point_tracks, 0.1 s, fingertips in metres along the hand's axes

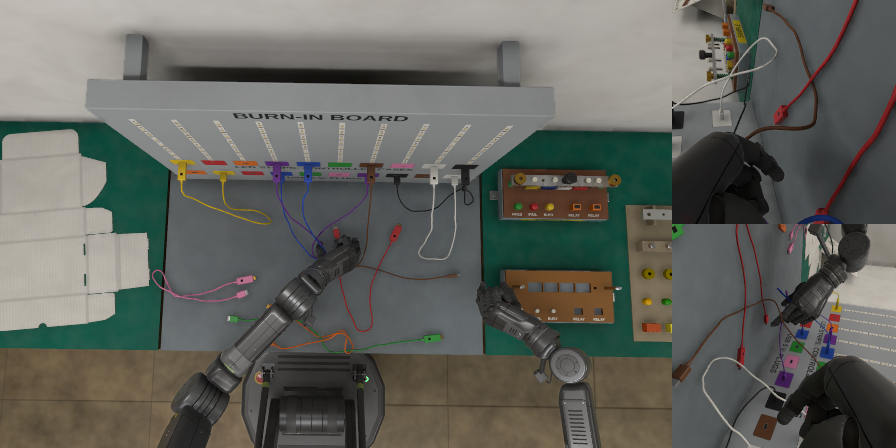R 354 142 1106, 1 -73 69, -100 -2 -1, 16, tips 15 25 124, 15 69 125, 6 43 74, -10 40 66, -21 39 59. L 4 48 1232, -8 -59 81, -99 10 -2, 49, tips 15 -3 125, 15 -90 125, 6 -43 75, -10 -40 66, -21 -39 60. Base. Camera 1275, 1 -13 -99
0: (505.1, 333.3, 1.023)
1: (500.9, 286.3, 1.106)
2: (484.8, 286.0, 1.106)
3 thumb: (0.015, 0.025, 0.124)
4 index: (0.015, 0.069, 0.125)
5 middle: (0.006, 0.043, 0.074)
6 ring: (-0.010, 0.040, 0.066)
7 little: (-0.021, 0.039, 0.059)
10: (340.9, 274.6, 1.135)
11: (323.1, 243.7, 1.231)
12: (350.4, 240.9, 1.233)
13 thumb: (0.015, -0.003, 0.125)
14 index: (0.015, -0.090, 0.125)
15 middle: (0.006, -0.043, 0.075)
16 ring: (-0.010, -0.040, 0.066)
17 little: (-0.021, -0.039, 0.060)
base: (0.000, 0.000, 0.000)

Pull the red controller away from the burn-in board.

0: (505.1, 333.3, 1.023)
1: (500.9, 286.2, 1.106)
2: (484.8, 286.0, 1.106)
7 little: (-0.021, 0.039, 0.058)
10: (338.0, 265.7, 1.102)
11: (321.1, 241.2, 1.209)
12: (349.1, 238.8, 1.210)
17 little: (-0.021, -0.039, 0.059)
